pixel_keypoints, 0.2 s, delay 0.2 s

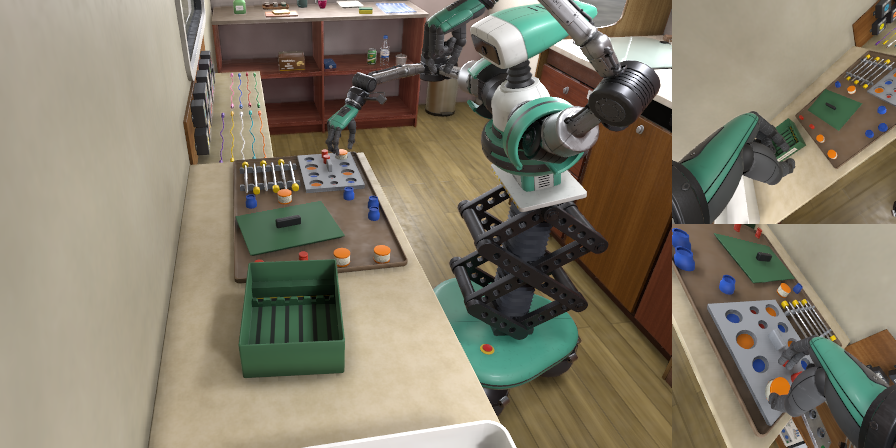R 23 -252 1727, 0 85 53, -76 35 -55, 46, tips 15 16 125, 24 77 125, 6 77 125, -10 40 65, -21 39 59. L 207 -312 1034, 0 84 54, 100 -2 4, 5, tips 15 -32 124, 16 -60 125, 6 -44 75, -10 -40 66, -21 -39 60. Base. Camera 779, 0 -84 -54

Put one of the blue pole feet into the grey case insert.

R516347447522398446507403452t500505500i500497500m500497500r500500501l500500501 L610169500610264500596266500t500500500i500499500m500500501r500500500l500500500 B500500500
